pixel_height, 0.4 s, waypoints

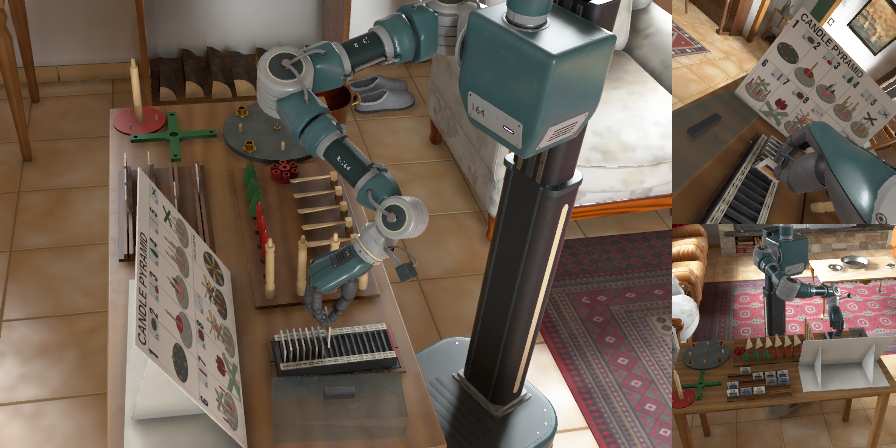R 39 1050 1045, -7 100 -1, -97 -7 -23, 0, tips 15 39 124, 23 54 125, 7 53 125, -10 43 56, -22 42 51. Base. Camera 1155, 3 63 78, 100 -5 0

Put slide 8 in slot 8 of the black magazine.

R326327077500495500500t500507498i499497499m500497499r500500500l500500500 B500500500
